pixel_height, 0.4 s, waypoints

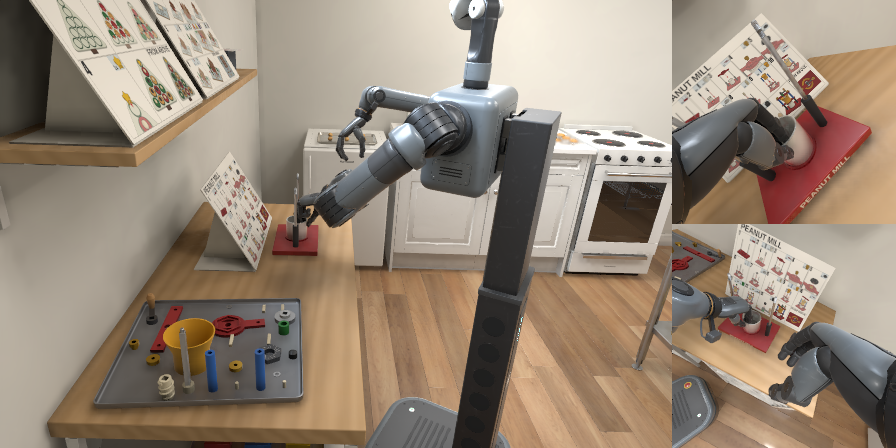R 78 467 1708, 21 94 -27, -98 21 -4, 40, tips 17 18 124, 26 75 125, 6 75 124, -15 75 121. L -81 657 1527, -19 98 9, 94 21 -26, 0, tips 17 -39 124, 24 -54 125, 6 -55 124, -14 -42 56. Base. Camera 739, 1 40 92, 100 -3 0

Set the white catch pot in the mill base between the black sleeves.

R352154272500500500499t500500500i500500500m500500500r500500500 L305222079500500500501t506469485i499518492m500516491r500501500 B500500500
